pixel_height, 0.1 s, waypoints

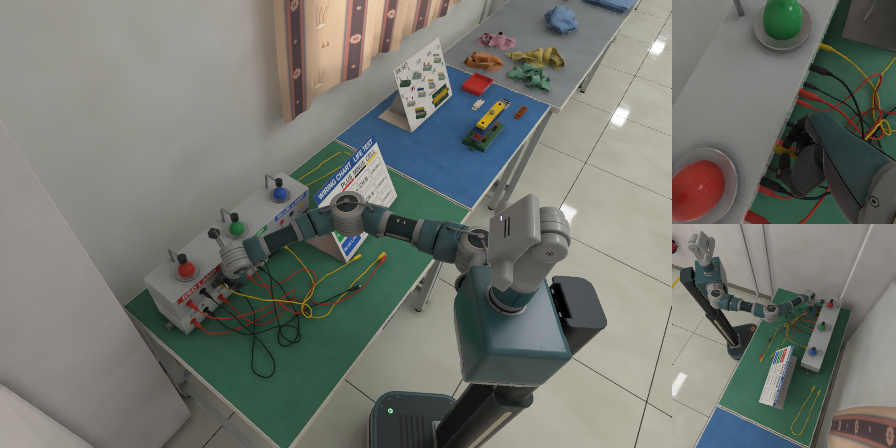R -304 1122 706, -64 74 -20, 46 57 68, 0, tips 16 37 105, 18 58 108, 6 45 63, -10 43 56, -22 42 51. Base. Camera 1249, 4 76 65, 100 -5 0

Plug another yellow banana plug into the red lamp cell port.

R217284127500500501500t500499500i500501500m500500500r500500500l501499501 B500500499
